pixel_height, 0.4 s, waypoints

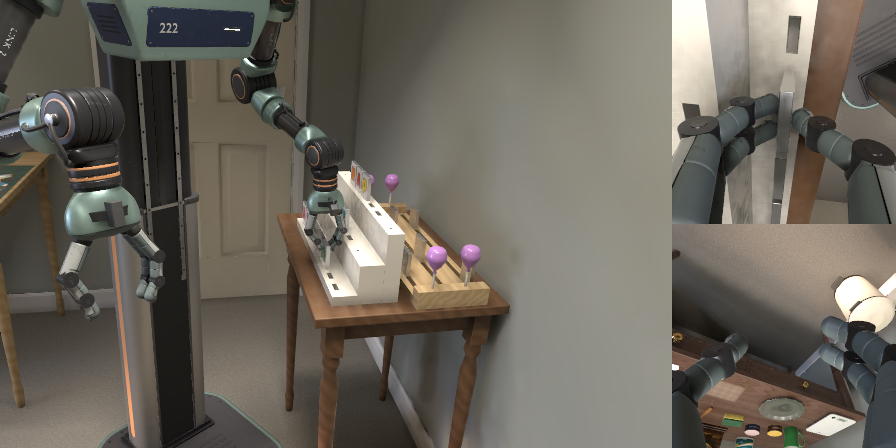R -263 365 616, 15 98 -14, 68 0 74, 56, tips 0 -37 145, 12 36 146, -12 36 146. L 8 544 1236, 7 100 2, -97 7 -25, 9, tips 0 14 146, 12 -12 147, -12 -12 147. Base. Camera 630, 2 37 93, 100 -6 0

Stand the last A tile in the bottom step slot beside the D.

R119297265500500500501t500500500i500500500m500500500 L325235105500502500509t500504500i500494500m500495500 B500500500
